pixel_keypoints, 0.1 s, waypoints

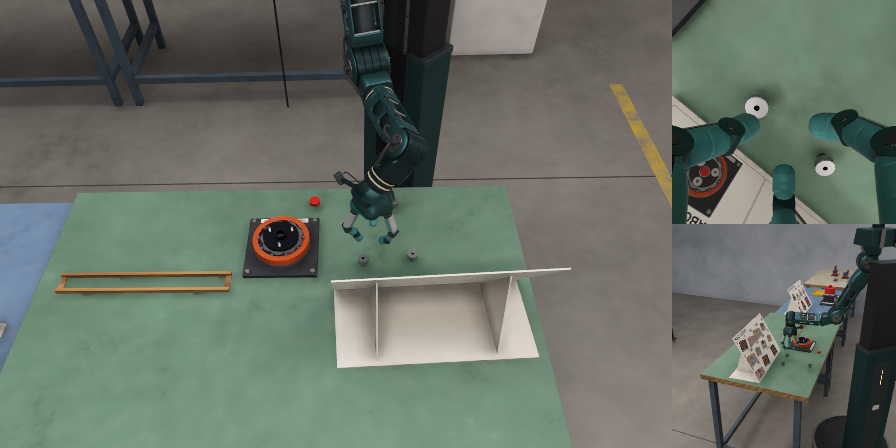R 81 18 1234, 3 63 77, 94 -29 20, 43, tips 0 -30 152, 26 15 152, -26 15 152. Base. Camera 1859, -4 -64 -77

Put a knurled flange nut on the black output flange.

R573468503561528501580513503t500503499i495497498m505497498 B500500500
